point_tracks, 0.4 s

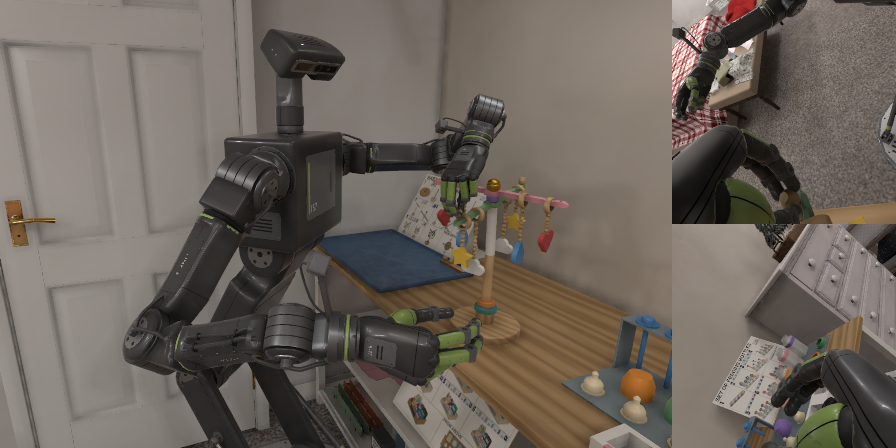R 163 130 593, 84 -15 53, 54 30 -78, 30, tips 15 24 125, 24 69 126, 6 69 125, -10 40 66, -22 39 59. L 267 -31 973, 13 95 30, 70 -30 65, 8, tips 16 -36 123, 24 -59 125, 6 -60 124, -10 -43 56, -22 -42 51. Base. Camera 1383, 0 -96 -27
0: (387.3, 347.4, 0.530)
1: (443.4, 312.4, 0.613)
2: (472.0, 330.2, 0.574)
3: (0.015, 0.024, 0.125)
4: (0.024, 0.069, 0.126)
5: (0.006, 0.069, 0.125)
6: (-0.010, 0.040, 0.066)
7: (-0.022, 0.039, 0.059)
10: (454.7, 154.4, 0.937)
11: (460.6, 207.1, 0.982)
12: (453.9, 210.7, 0.964)
13: (0.016, -0.036, 0.123)
14: (0.024, -0.059, 0.125)
15: (0.006, -0.060, 0.124)
16: (-0.010, -0.043, 0.056)
17: (-0.022, -0.042, 0.051)
base: (0.000, 0.000, 0.000)

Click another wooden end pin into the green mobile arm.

0: (387.4, 347.7, 0.530)
1: (443.5, 312.6, 0.613)
2: (472.3, 330.5, 0.573)
3: (0.015, 0.025, 0.125)
4: (0.024, 0.070, 0.125)
6: (-0.010, 0.040, 0.065)
7: (-0.022, 0.039, 0.060)
10: (455.0, 158.0, 0.934)
11: (459.8, 210.7, 0.980)
12: (454.9, 213.5, 0.967)
13: (0.017, -0.055, 0.116)
14: (0.022, -0.051, 0.121)
15: (0.005, -0.048, 0.118)
17: (-0.021, -0.042, 0.051)
